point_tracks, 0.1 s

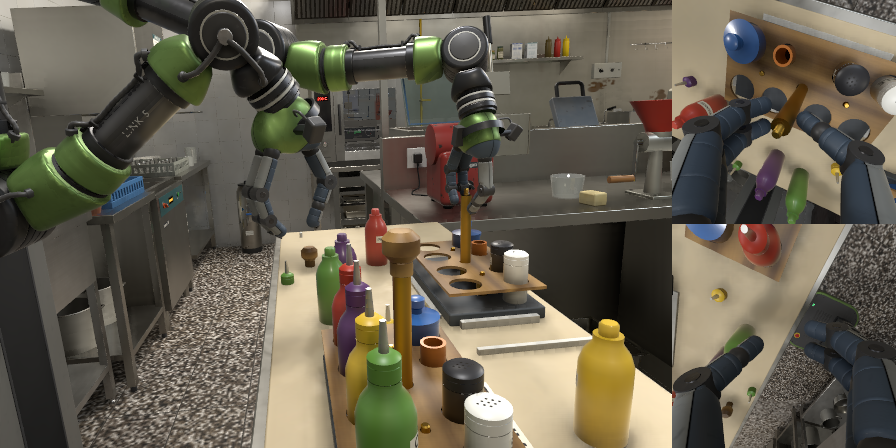R -53 -5 607, 5 97 23, -82 17 -55, 38, tips 0 -28 145, 12 27 147, -12 26 146. L 225 -41 817, -2 88 48, 29 47 -84, 23, tips 0 21 146, 12 -20 147, -12 -19 147. Base. Camera 1238, -5 -97 -23
0: (286.1, 122.9, 0.579)
1: (312.3, 215.2, 0.622)
2: (273.1, 222.8, 0.591)
3: (0.000, -0.028, 0.145)
4: (0.012, 0.027, 0.147)
5: (-0.012, 0.026, 0.146)
10: (476.8, 131.4, 0.759)
11: (472.2, 204.4, 0.800)
12: (459.3, 193.8, 0.835)
13: (0.000, 0.021, 0.146)
14: (0.012, -0.020, 0.147)
15: (-0.012, -0.019, 0.147)
base: (0.000, 0.000, 0.000)

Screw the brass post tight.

0: (286.0, 122.8, 0.579)
1: (312.2, 215.1, 0.622)
2: (273.1, 222.7, 0.591)
5: (-0.012, 0.027, 0.147)
10: (486.5, 130.2, 0.772)
11: (478.5, 203.1, 0.806)
12: (455.2, 195.2, 0.827)
13: (0.000, 0.020, 0.146)
14: (0.012, -0.019, 0.146)
